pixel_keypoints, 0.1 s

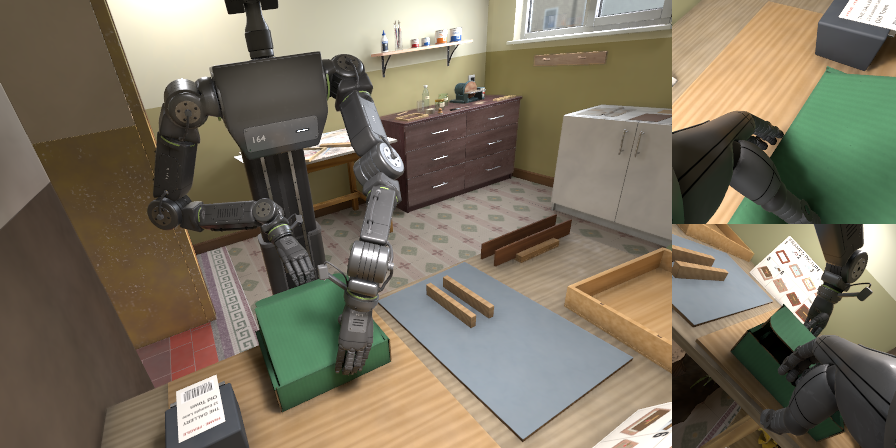R -80 140 918, 24 94 25, 50 10 -86, 42, tips 12 12 104, 17 67 105, 3 67 105, -11 67 102, -23 69 92. L 11 245 722, -18 57 81, 5 -81 58, 81, tips 13 11 103, 17 -89 104, 3 -90 106, -11 -90 102, -23 -87 86. Base. Camera 1442, -13 -89 -43

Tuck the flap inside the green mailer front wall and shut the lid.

R459523484465582492477593485t500498500i500502500m500502500r500502500l500501500 L518648500505641500504716501t499495501i500500500m500500500r500500500l500499500 B500500500
